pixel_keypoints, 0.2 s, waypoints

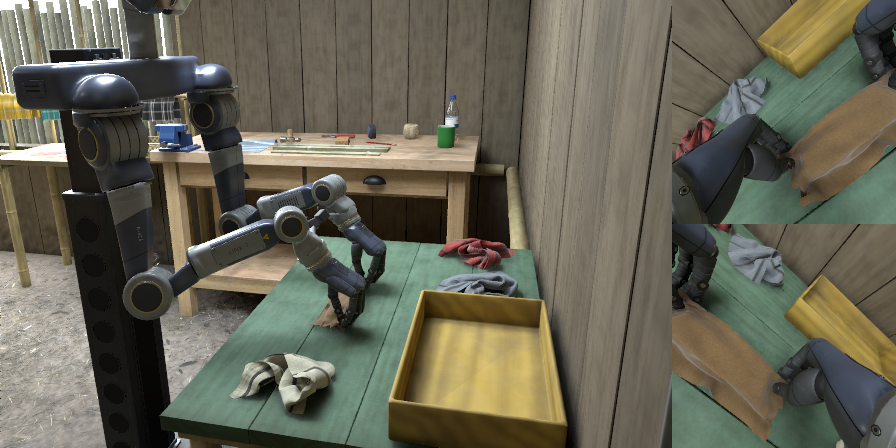R 21 194 1215, -2 93 36, 99 6 -11, 0, tips 16 37 125, 21 51 126, 4 48 126, -13 47 121, -28 49 109. L 73 137 1390, -4 96 28, -92 -15 37, 0, tips 16 -39 125, 22 -52 126, 4 -49 126, -13 -47 122, -28 -49 109. Base. Camera 580, -2 -95 -30

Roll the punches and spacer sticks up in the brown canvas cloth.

R511562500505638500514639500t503531486i498482492m501492496r500500500l500500500 L533515500524584501535587499t502468485i497521491m501508496r500500500l500500500 B500500500
